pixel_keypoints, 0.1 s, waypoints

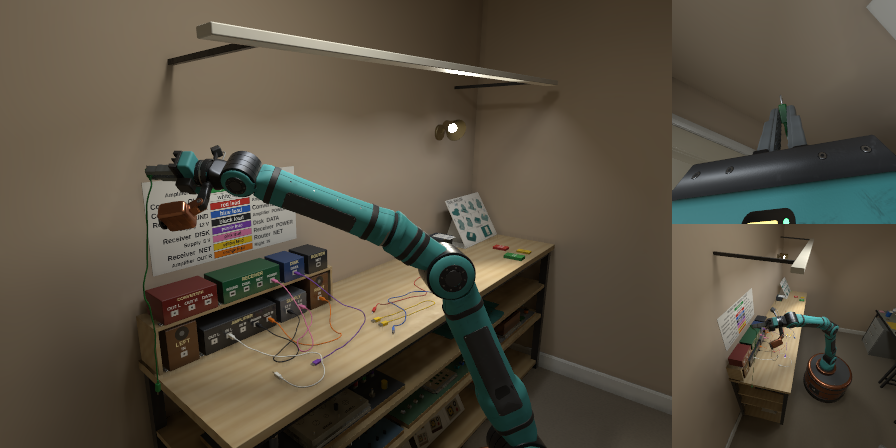R -436 -122 1011, -98 -4 17, 13 50 86, 10. Camera 733, -1 -97 -24

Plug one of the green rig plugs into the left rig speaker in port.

R361389484313382489317390481
